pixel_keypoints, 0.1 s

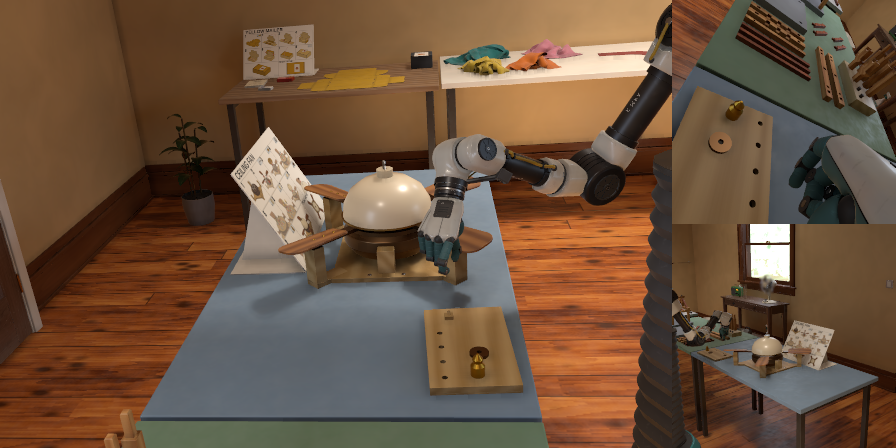R 224 88 1387, 9 92 38, -43 38 -82, 27, tips 16 18 107, 16 77 107, 6 43 74, -10 40 66, -21 39 59. Base. Camera 1524, -9 -92 -38

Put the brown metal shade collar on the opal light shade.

R623512463625589468626609460t500499500i499501500m500500500r500500500l500500500 B500500500
